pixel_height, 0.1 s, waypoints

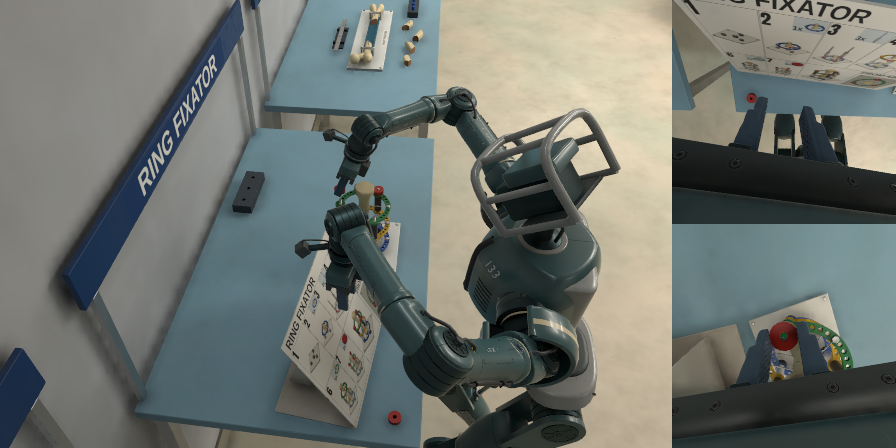R -18 1029 1212, -33 94 8, 26 0 97, 28. L -5 944 767, -1 100 0, 33 1 94, 36. Base. Camera 1245, -2 69 72, 100 3 0

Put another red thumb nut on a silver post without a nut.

R340193194500500501472 L346295302 B500500500
